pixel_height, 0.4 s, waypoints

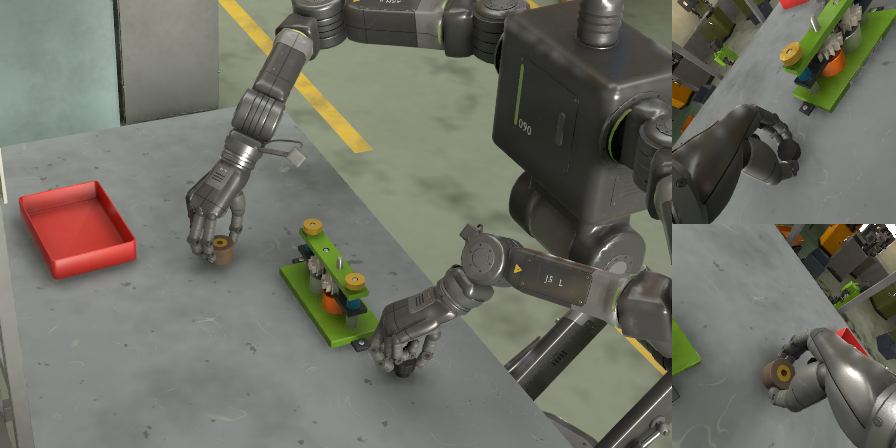R -130 1080 1493, 0 100 1, -64 1 -77, 41, tips 15 18 124, 24 75 126, 6 75 126, -10 40 66, -22 39 60. L 159 1079 1229, 0 100 0, 100 0 0, 31, tips 16 -23 125, 24 -69 126, 6 -68 126, -10 -40 66, -21 -39 59. Base. Camera 1106, 3 57 82, 100 -6 0

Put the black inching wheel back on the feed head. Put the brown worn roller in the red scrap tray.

R219242028500500500482t504537487i498482495m500483493r500500497l501501498 L403357029500500500482t503469489i498517495m500515494r500500497l500500497 B500500500
